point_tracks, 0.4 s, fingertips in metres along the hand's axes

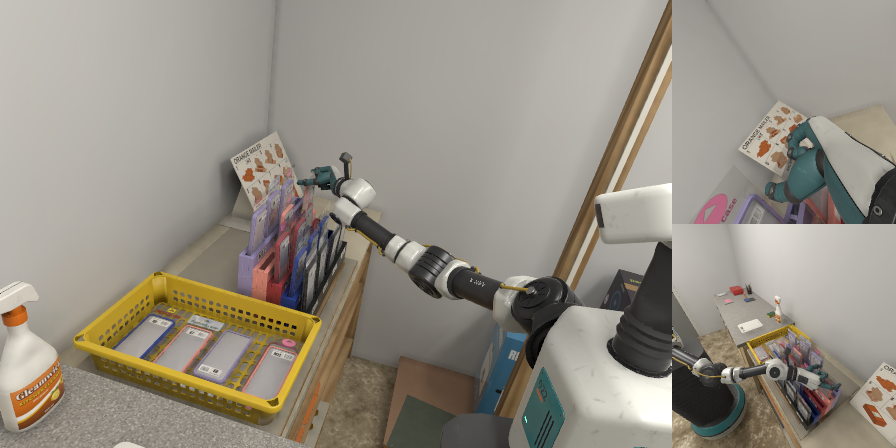R -91 -144 1374, -94 1 35, 30 -50 81, 56, tips 15 7 124, 21 42 63, 4 113 124, -10 38 59, -21 38 54. Base. Camera 1650, 13 -88 -45
0: (342.4, 173.8, 1.332)
1: (300.8, 181.0, 1.343)
2: (309.5, 170.7, 1.405)
3 thumb: (0.015, 0.007, 0.124)
4 index: (0.021, 0.042, 0.063)
5 middle: (0.004, 0.113, 0.124)
6 ring: (-0.010, 0.038, 0.059)
7 little: (-0.021, 0.038, 0.054)
base: (0.000, 0.000, 0.000)

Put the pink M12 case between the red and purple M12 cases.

0: (349.1, 163.0, 1.311)
1: (306.9, 170.4, 1.323)
2: (315.4, 160.4, 1.384)
3 thumb: (0.015, 0.008, 0.125)
4 index: (0.021, 0.042, 0.064)
7 little: (-0.021, 0.037, 0.054)
